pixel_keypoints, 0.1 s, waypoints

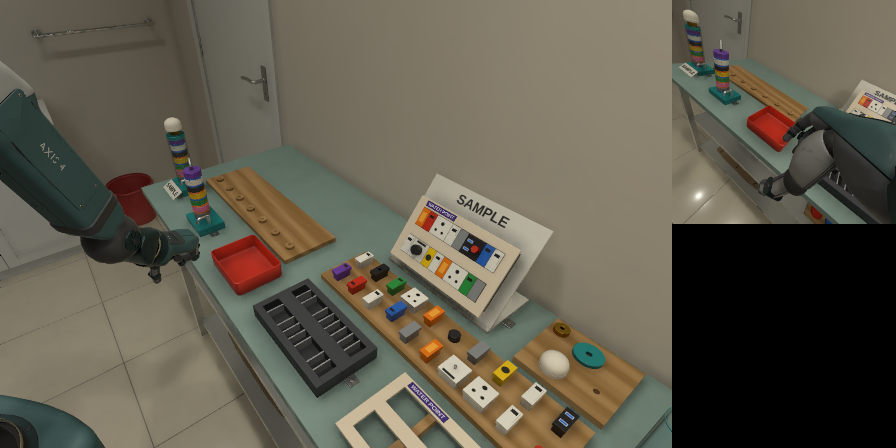R -321 85 807, -28 61 74, 64 -45 62, 46, tips 15 5 124, 15 88 125, 6 44 74. Base. Camera 718, -1 -81 -58

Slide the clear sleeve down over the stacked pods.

R341508501328574503354550499t500500500i500500500m500500500 B555494362
